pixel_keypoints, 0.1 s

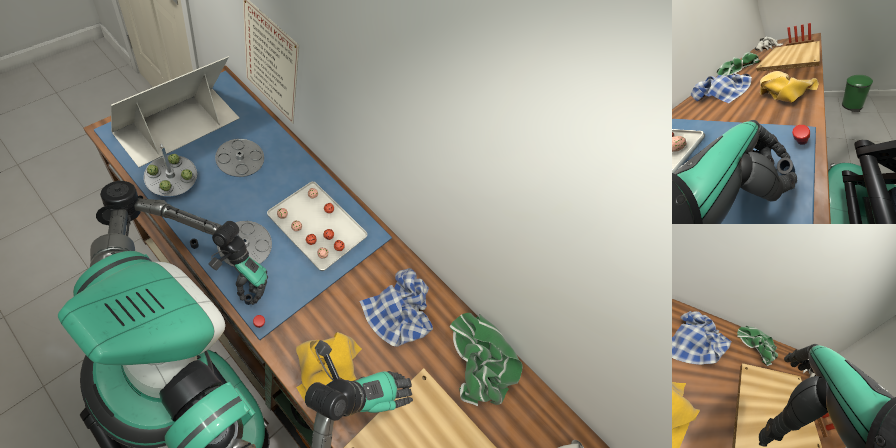R 96 374 1025, 10 45 89, 95 -29 5, 96, tips 15 -12 123, 21 106 124, 4 106 125, -13 107 122, -28 104 102. L -261 225 1357, -24 80 55, -94 -33 6, 9, tips 15 -28 124, 17 -60 126, 6 -44 69, -9 -40 61, -20 -39 55. Base. Camera 1354, 13 -51 -85

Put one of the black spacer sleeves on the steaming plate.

R540733500t500500500 L411542493403587493410590494t501493498i500508498m500500498r499499497l500500499 B500500500
